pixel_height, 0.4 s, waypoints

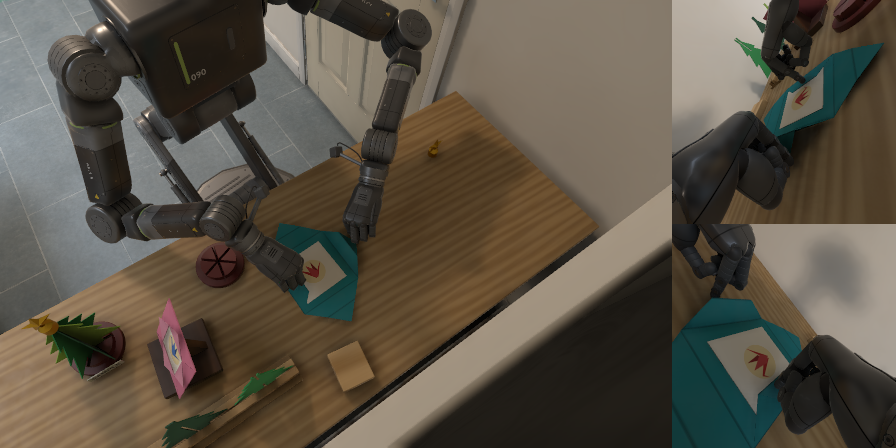R -71 913 335, 18 97 -15, 87 -23 -44, 0, tips 21 44 80, 17 49 125, 6 44 74, -10 40 66, -22 38 60. L 72 915 438, 8 94 -34, 44 27 85, 0, tips 21 -44 80, 17 -47 124, 6 -44 74, -10 -40 66, -22 -38 59. Camera 928, 2 89 46, 100 -2 0

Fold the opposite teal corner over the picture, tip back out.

R293279003501500502500t500501499i499503501m500500501r500500501l500500500 L336248027500500500500t500500500i500498501m500500500r500500499l500500500
